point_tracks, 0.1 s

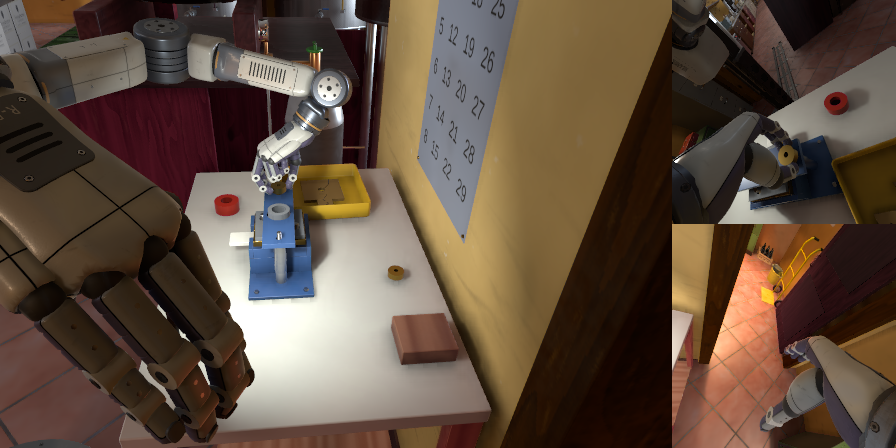R -107 64 257, -3 83 56, 92 23 -30, 96, tips 15 -12 123, 21 106 124, 4 106 125, -13 107 122, -28 104 102. L -117 -80 960, -3 83 55, 95 -14 26, 26, tips 17 -26 124, 24 -66 126, 7 -67 125, -10 -43 56, -22 -41 51. Base. Camera 598, 3 -83 -56
0: (77.2, 134.3, 0.190)
1: (58.6, 308.9, 0.275)
2: (229.3, 374.9, 0.240)
3: (0.015, -0.012, 0.123)
4: (0.021, 0.106, 0.124)
5: (0.004, 0.106, 0.125)
6: (-0.013, 0.107, 0.122)
7: (-0.028, 0.104, 0.102)
10: (275.1, 128.1, 0.893)
11: (288.6, 182.4, 0.966)
12: (266.5, 185.1, 0.954)
13: (0.017, -0.026, 0.124)
14: (0.024, -0.066, 0.126)
15: (0.007, -0.067, 0.125)
16: (-0.010, -0.043, 0.056)
17: (-0.022, -0.041, 0.051)
base: (0.000, 0.000, 0.000)

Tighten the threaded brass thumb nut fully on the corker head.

0: (77.5, 134.4, 0.190)
1: (58.9, 308.9, 0.275)
2: (229.6, 375.0, 0.240)
10: (275.1, 128.3, 0.892)
11: (288.3, 179.5, 0.976)
12: (266.6, 188.1, 0.944)
13: (0.016, -0.020, 0.124)
14: (0.023, -0.073, 0.126)
15: (0.007, -0.074, 0.125)
16: (-0.010, -0.042, 0.058)
17: (-0.022, -0.040, 0.053)
